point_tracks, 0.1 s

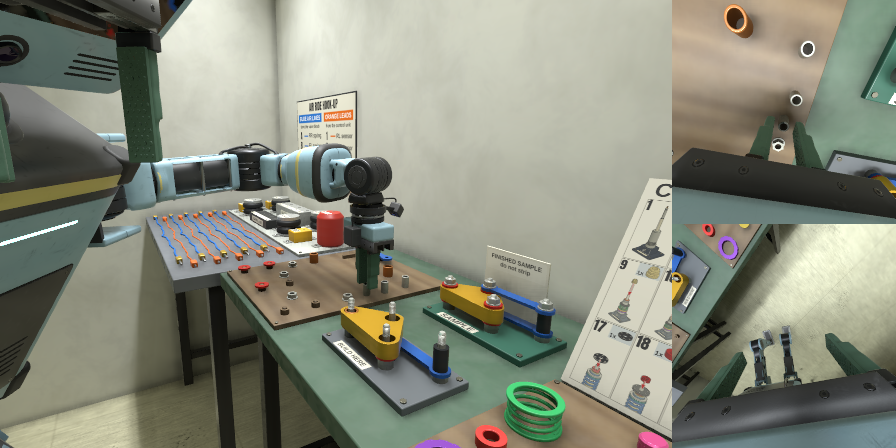R -139 -42 222, 1 98 22, -10 22 -97, 110. L 62 112 807, 1 98 22, 48 19 -86, 27. Base. Camera 317, -1 -98 -22
0: (47.1, -104.2, 0.196)
1: (147.4, 143.8, 0.285)
2: (-33.7, 153.1, 0.159)
10: (366.7, 220.2, 0.781)
11: (372.7, 282.5, 0.787)
12: (359.9, 275.3, 0.827)
base: (0.000, 0.000, 0.000)

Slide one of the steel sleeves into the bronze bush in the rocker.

0: (47.2, -104.0, 0.196)
1: (147.5, 143.9, 0.285)
2: (-33.5, 153.2, 0.159)
10: (366.6, 220.7, 0.781)
11: (368.9, 280.9, 0.798)
12: (363.4, 277.8, 0.816)
